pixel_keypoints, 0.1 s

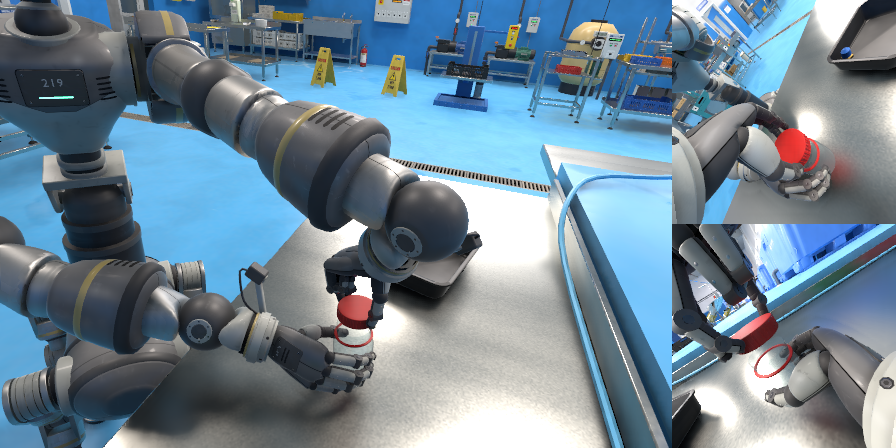R 26 169 563, 77 8 63, 55 41 -73, 48, tips 11 9 104, 17 69 105, 4 71 105, -11 71 102, -23 66 92. L 29 107 526, -7 88 47, 51 44 -74, 50, tips 13 -11 104, 20 -76 107, 5 -70 106, -9 -36 47, -19 -35 43. Camera 461, 7 -87 -48

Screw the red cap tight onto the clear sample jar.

R462683532520652517543686538t501529493i499484498m500490499r500496500l500500500 L548493533548630541525594519t500487498i500500500m500514497r500500500l500500500
